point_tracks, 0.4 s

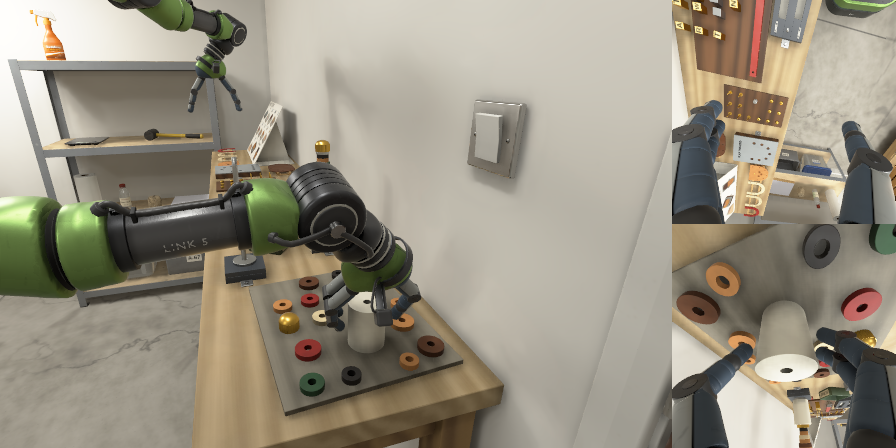R 47 134 561, -4 70 71, -99 5 -11, 69, tips 0 -44 144, 12 43 145, -12 42 145. L -386 -374 1205, 0 93 36, -92 15 -37, 126, tips 0 75 145, 12 -74 147, -12 -74 147. Base. Camera 383, 0 -93 -36
0: (376.3, 262.8, 0.475)
1: (395.7, 310.8, 0.566)
2: (336.8, 315.7, 0.555)
3: (0.000, -0.044, 0.144)
4: (0.012, 0.043, 0.145)
5: (-0.012, 0.042, 0.145)
10: (209.7, 65.4, 1.162)
11: (190.1, 106.7, 1.177)
12: (237.4, 105.3, 1.232)
13: (0.000, 0.075, 0.145)
14: (0.012, -0.074, 0.147)
15: (-0.012, -0.074, 0.147)
base: (0.000, 0.000, 0.000)

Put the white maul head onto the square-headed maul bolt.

0: (376.1, 263.6, 0.476)
1: (390.2, 311.9, 0.565)
2: (342.4, 315.9, 0.557)
3: (0.000, -0.032, 0.129)
4: (0.012, 0.031, 0.130)
5: (-0.012, 0.030, 0.130)
10: (209.7, 65.4, 1.162)
11: (190.1, 106.8, 1.178)
12: (237.4, 105.4, 1.232)
